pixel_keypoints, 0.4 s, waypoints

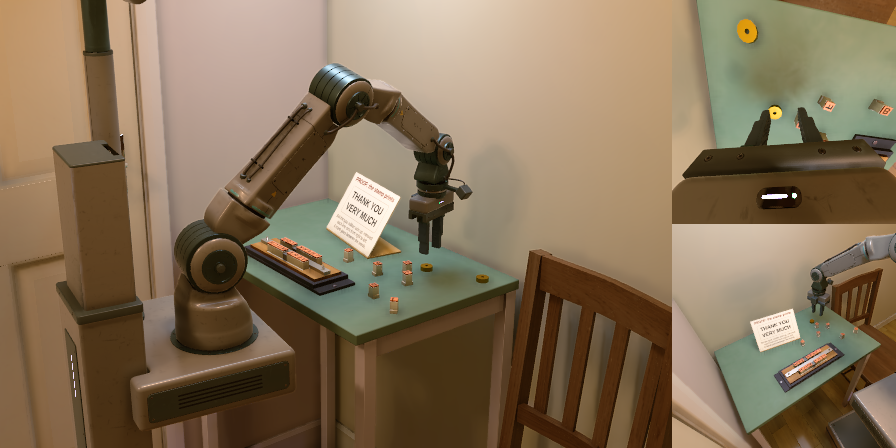R 210 48 2129, 0 94 34, -63 27 -73, 39. Base. Camera 843, 0 -94 -34

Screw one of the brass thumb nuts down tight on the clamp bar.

R647473486651544488639556486 B500500500
